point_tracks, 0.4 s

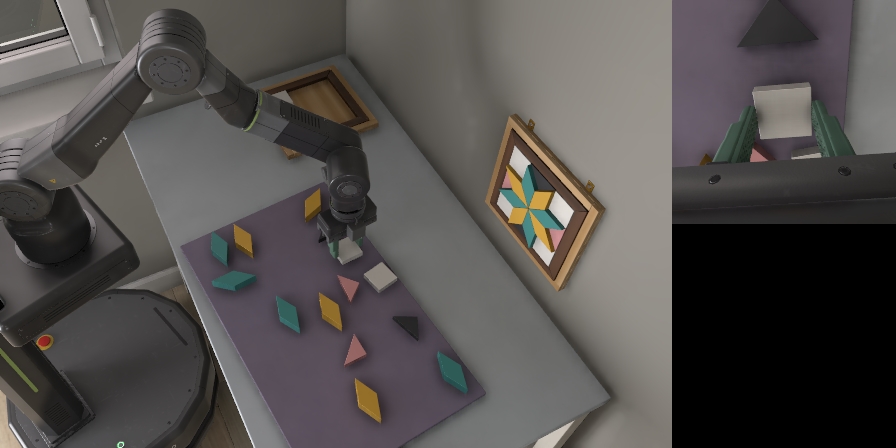R 22 45 1372, 0 60 80, 86 -41 30, 48. Base. Camera 1169, 0 -60 -80
0: (346.3, 209.2, 1.276)
1: (331.3, 251.5, 1.361)
2: (359.4, 237.9, 1.382)
base: (0.000, 0.000, 0.000)

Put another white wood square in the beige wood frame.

0: (340.3, 162.9, 1.322)
1: (328.2, 205.7, 1.409)
2: (351.4, 195.1, 1.427)
